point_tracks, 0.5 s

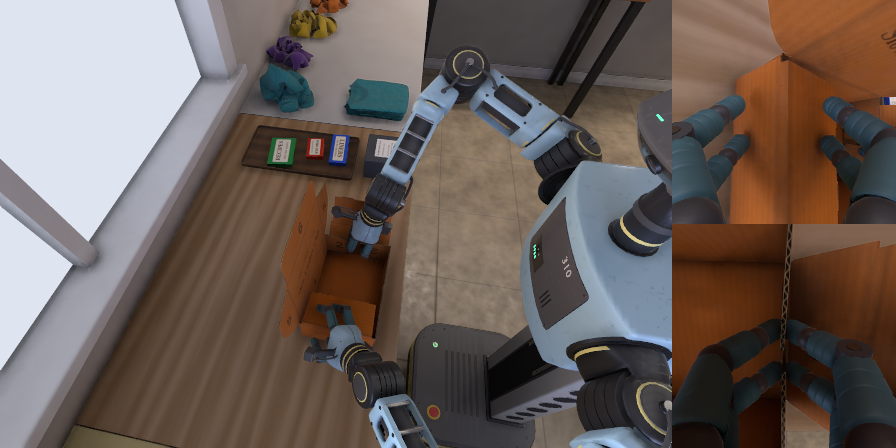R 51 55 929, -23 53 82, 19 -80 57, 0, tips 20 -6 130, 19 6 130, -19 7 127, -19 -7 127. L -23 221 789, -41 -18 89, 16 -98 -12, 59, tips 18 38 131, 19 -38 131, -19 -38 131, -19 40 131. Base. Camera 846, -1 -57 -82
0: (369.4, 219.2, 0.831)
1: (354.5, 247.7, 0.923)
2: (355.7, 241.2, 0.935)
3: (0.020, -0.006, 0.130)
4: (0.019, 0.006, 0.130)
5: (-0.019, 0.007, 0.127)
6: (-0.019, -0.007, 0.127)
10: (349.4, 352.2, 0.682)
11: (327.5, 307.3, 0.784)
12: (321.8, 341.8, 0.794)
13: (0.018, 0.038, 0.131)
14: (0.019, -0.038, 0.131)
15: (-0.019, -0.038, 0.131)
16: (-0.019, 0.040, 0.131)
base: (0.000, 0.000, 0.000)

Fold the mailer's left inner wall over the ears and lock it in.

0: (368.7, 219.7, 0.835)
1: (354.5, 248.2, 0.928)
2: (355.7, 241.6, 0.939)
3: (0.019, 0.021, 0.113)
4: (0.019, -0.035, 0.094)
5: (-0.019, -0.008, 0.119)
6: (-0.019, 0.008, 0.118)
10: (351.6, 338.7, 0.701)
11: (328.3, 305.8, 0.812)
12: (321.3, 341.9, 0.804)
14: (0.019, -0.037, 0.131)
16: (-0.019, 0.038, 0.132)
